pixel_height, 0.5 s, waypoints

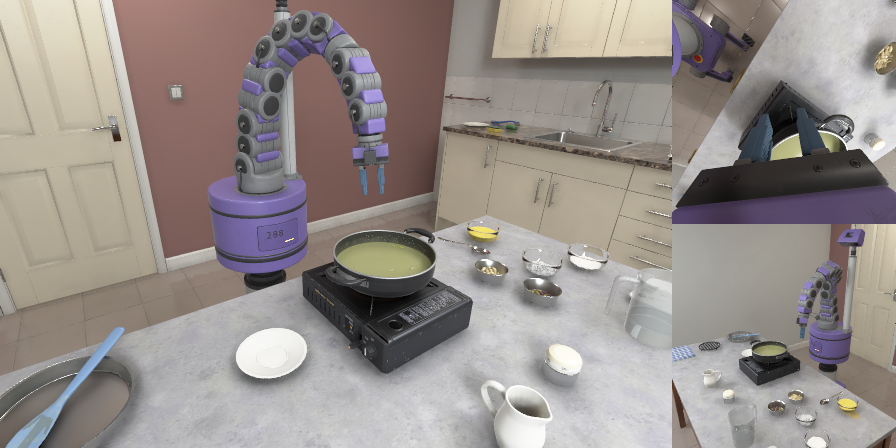R 105 327 1001, 10 99 -9, 99 -11 -12, 36. Base. Camera 583, 0 40 92, 100 0 0

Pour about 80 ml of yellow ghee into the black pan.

R406181257504499497500 B500500500
